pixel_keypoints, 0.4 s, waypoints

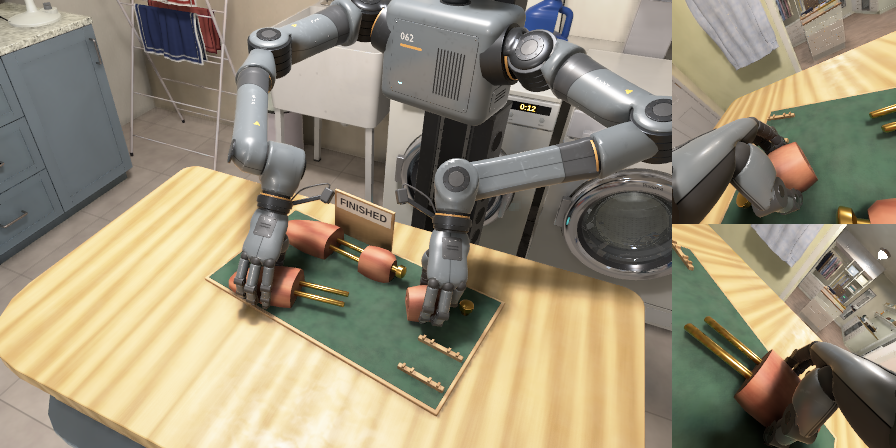R -122 109 947, -6 79 61, -30 56 -77, 76, tips 13 2 123, 28 94 125, 6 94 125, -16 90 121. L 161 140 899, -14 78 61, 1 -62 79, 50, tips 16 -13 123, 27 -80 124, 6 -79 124, -13 -41 64. Camera 698, 0 -79 -62

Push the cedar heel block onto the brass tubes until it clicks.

R433511500442565494426607507t502527499i499485501m500492499r500496500 L580540483565597481562631494t502476496i499513499m500512498r500500496
